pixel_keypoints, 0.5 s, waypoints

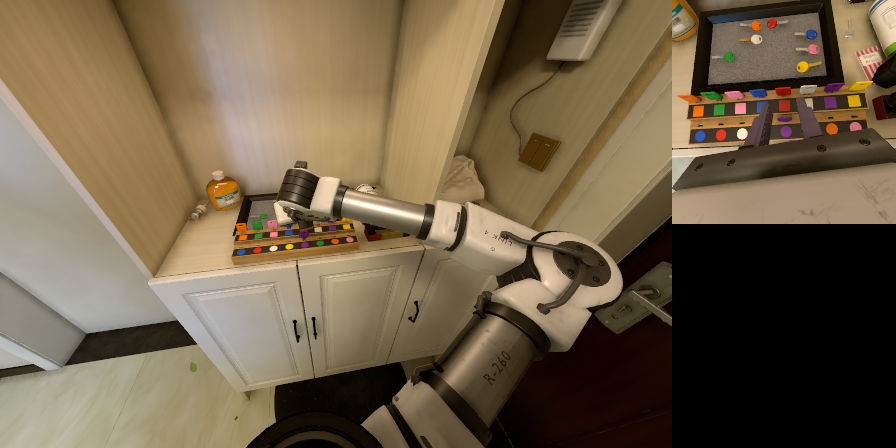R -88 -16 594, -13 17 98, 96 -24 16, 34. Base. Head -12 38. Camera 457, 0 -79 -61

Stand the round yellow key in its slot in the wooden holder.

R465433573462480539477463552 B500500500 E500500
